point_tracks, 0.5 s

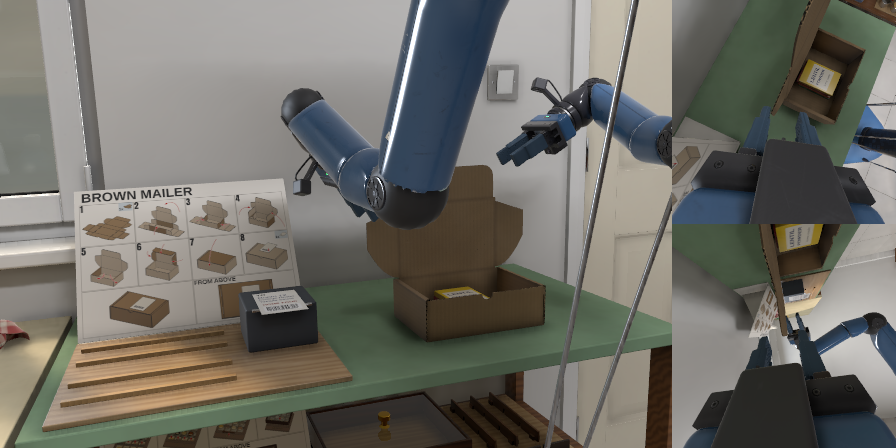R 349 -134 1142, -81 56 -14, 28 16 -95, 40. L 58 -26 1055, 50 72 48, 53 18 -83, 38. Base. Camera 376, -4 -98 -17
0: (555.9, 123.4, 1.159)
1: (501.9, 155.1, 1.170)
2: (519.0, 156.5, 1.113)
10: (334.0, 158.5, 0.997)
11: (375.9, 211.6, 1.031)
12: (357.6, 206.5, 1.079)
base: (0.000, 0.000, 0.000)

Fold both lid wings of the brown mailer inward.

0: (555.7, 123.5, 1.159)
1: (501.7, 155.3, 1.170)
2: (518.8, 156.7, 1.113)
10: (325.4, 154.2, 1.020)
11: (365.7, 208.4, 1.045)
12: (356.1, 200.1, 1.096)
